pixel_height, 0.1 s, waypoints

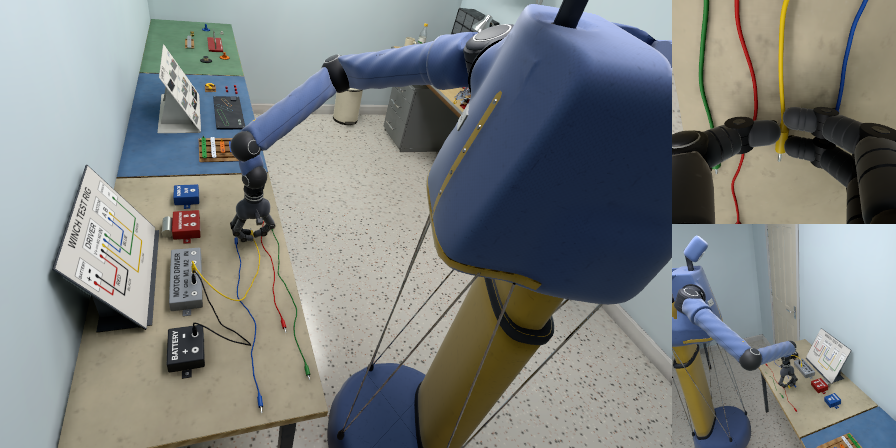R -161 992 1071, -3 100 6, -94 -1 -34, 2, tips 0 -15 158, 15 8 160, -15 12 160. Base. Camera 1017, 9 64 76, 99 -13 0

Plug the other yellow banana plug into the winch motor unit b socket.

R251234034500501499498t500505498i500497499m500496498
